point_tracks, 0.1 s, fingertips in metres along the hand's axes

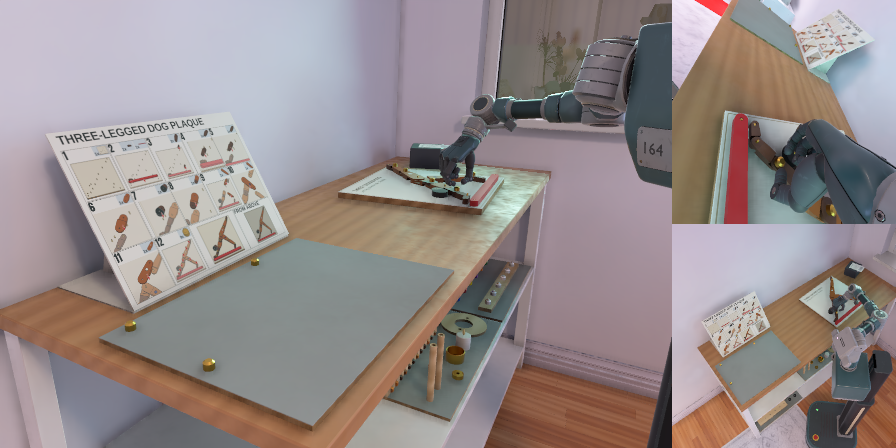R 332 -102 1371, 0 95 31, -85 17 -51, 12, tips 17 28 107, 18 66 108, 6 43 74, -10 40 66, -22 40 58. Base. Camera 368, 0 -95 -31
0: (459.9, 141.5, 1.333)
1: (460.6, 184.7, 1.379)
2: (452.2, 186.2, 1.362)
3 thumb: (0.017, 0.028, 0.107)
4 index: (0.018, 0.066, 0.108)
5 middle: (0.006, 0.043, 0.074)
6 ring: (-0.010, 0.040, 0.066)
7 little: (-0.022, 0.040, 0.058)
base: (0.000, 0.000, 0.000)

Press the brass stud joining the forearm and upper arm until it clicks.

0: (462.7, 138.3, 1.335)
1: (466.5, 180.3, 1.386)
2: (458.1, 182.9, 1.371)
4 index: (0.017, 0.065, 0.108)
6 ring: (-0.010, 0.040, 0.065)
7 little: (-0.021, 0.039, 0.059)
